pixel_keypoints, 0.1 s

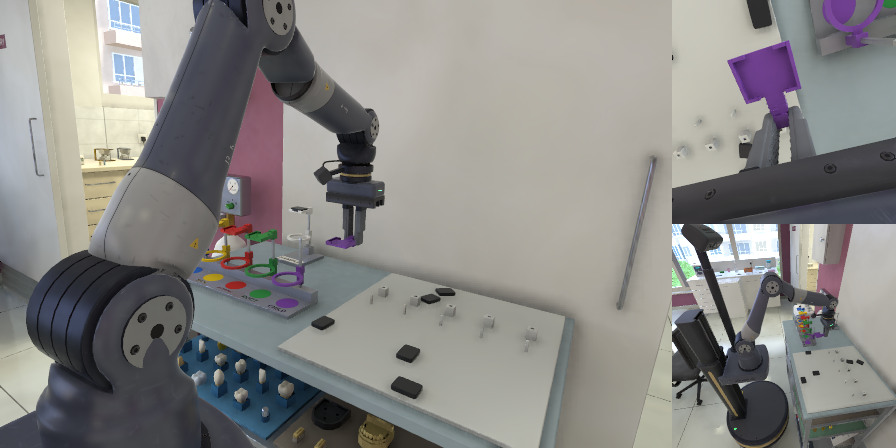R 36 29 828, -2 97 26, -84 -16 52, 13. Base. Camera 383, 4 -97 -24

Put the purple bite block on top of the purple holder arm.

R496412507498499511491496503
